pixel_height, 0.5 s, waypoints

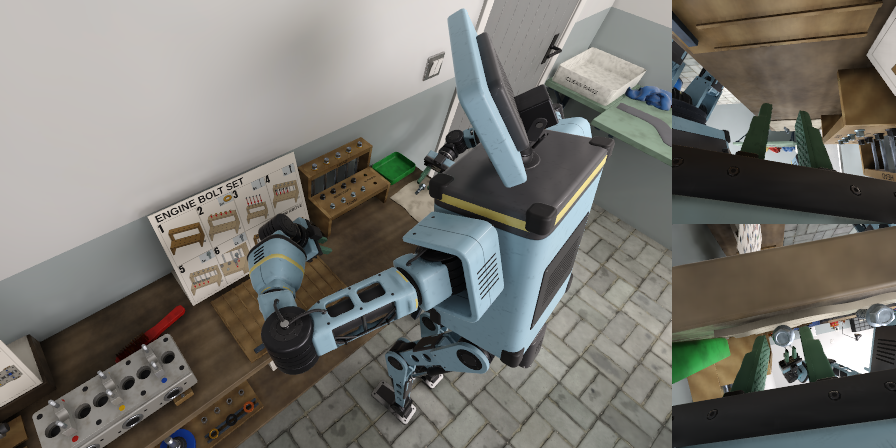R 398 977 1047, -59 42 -69, 76 -1 -65, 34. L 28 894 676, 58 72 37, -38 -16 91, 26. Base. Camera 1002, 5 76 65, 100 -7 0

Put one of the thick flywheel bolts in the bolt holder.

R423184021500500500500 B500500500
